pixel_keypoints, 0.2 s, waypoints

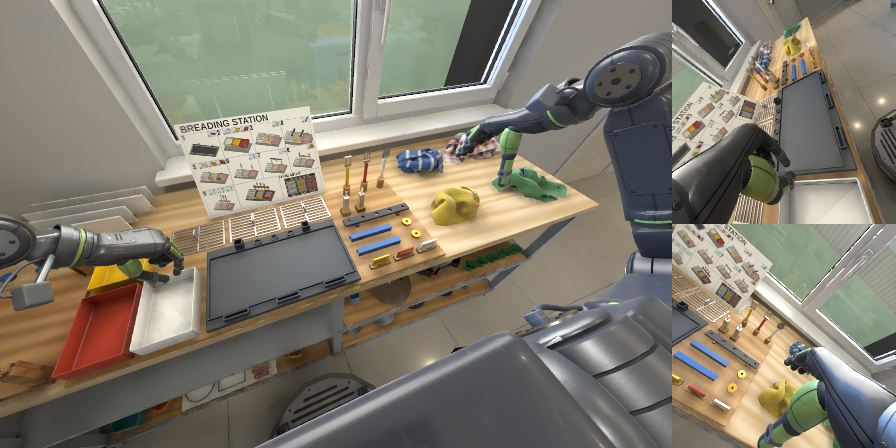R 311 -126 481, 0 66 75, -35 -70 62, 96, tips 15 -12 123, 21 106 124, 4 106 125, -13 107 122, -28 104 102. L -342 103 462, 1 66 75, -73 52 -45, 1, tips 16 -35 122, 17 -57 123, 6 -44 73, -10 -40 65, -21 -39 59. Base. Camera 1370, 0 -66 -75

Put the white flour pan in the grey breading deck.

R676324501665435500624391500 L311543587337593569352582572t500507502i499491502m500500501r500500501l500500501 B500500500
